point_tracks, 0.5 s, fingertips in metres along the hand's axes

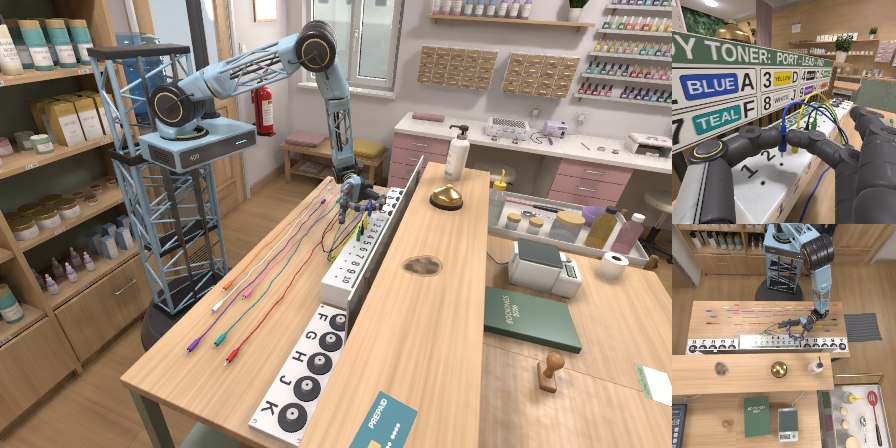R 109 -49 1148, 28 54 -79, -96 10 -27, 4, tips 0 -15 158, 30 95 176, 0 12 160, -30 95 177. Camera 682, 4 -85 -52
0: (356.7, 190.2, 1.243)
1: (372.3, 207.4, 1.151)
2: (365.4, 208.1, 1.145)
3 thumb: (0.000, -0.015, 0.158)
4 index: (0.030, 0.095, 0.176)
5 middle: (0.000, 0.012, 0.160)
6 ring: (-0.030, 0.095, 0.177)

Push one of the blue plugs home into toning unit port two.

0: (356.0, 191.8, 1.247)
1: (371.3, 209.0, 1.155)
2: (365.5, 209.6, 1.150)
3 thumb: (0.000, 0.000, 0.148)
4 index: (0.030, 0.096, 0.175)
5 middle: (0.000, -0.010, 0.146)
6 ring: (-0.030, 0.096, 0.176)
